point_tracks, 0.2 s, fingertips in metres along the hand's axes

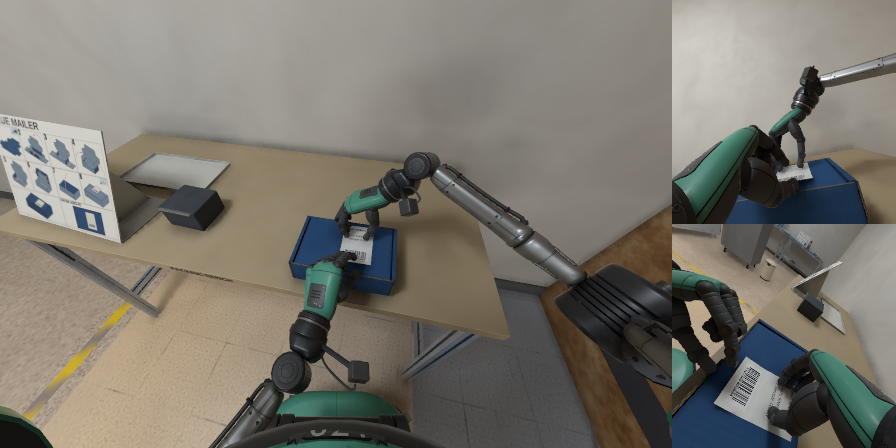R 50 23 558, -3 72 69, -97 -18 14, 34, tips 17 22 125, 21 69 125, 4 71 125, -12 71 121, -28 73 110. L 37 89 480, 52 -18 84, 10 98 15, 10, tips 17 -28 125, 16 -62 125, 7 -43 74, -10 -40 66, -21 -39 60. Base. Head 0 42. Camera 1316, 0 -67 -74
0: (360.6, 192.9, 0.475)
1: (365.9, 234.3, 0.554)
2: (344.7, 230.3, 0.561)
3 thumb: (0.017, 0.022, 0.125)
4 index: (0.021, 0.069, 0.125)
5 middle: (0.004, 0.071, 0.125)
6 ring: (-0.012, 0.071, 0.121)
7 little: (-0.028, 0.073, 0.110)
10: (320.1, 288.5, 0.380)
11: (352.7, 271.0, 0.482)
12: (351.4, 257.8, 0.478)
13 thumb: (0.017, -0.028, 0.125)
14 index: (0.016, -0.062, 0.125)
15 middle: (0.007, -0.043, 0.074)
16 ring: (-0.010, -0.040, 0.066)
17 little: (-0.021, -0.039, 0.060)
base: (0.000, 0.000, 0.000)
head: (0.007, 0.729)

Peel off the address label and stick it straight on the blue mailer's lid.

0: (360.4, 196.1, 0.485)
1: (363.4, 236.3, 0.563)
2: (348.3, 233.6, 0.569)
3 thumb: (0.016, 0.033, 0.123)
4 index: (0.021, 0.065, 0.124)
5 middle: (0.005, 0.068, 0.125)
7 little: (-0.027, 0.073, 0.110)
10: (319.3, 291.3, 0.376)
11: (352.2, 272.4, 0.479)
12: (351.1, 260.6, 0.475)
13 thumb: (0.015, -0.032, 0.124)
16 ring: (-0.010, -0.041, 0.066)
head: (0.006, 0.729)
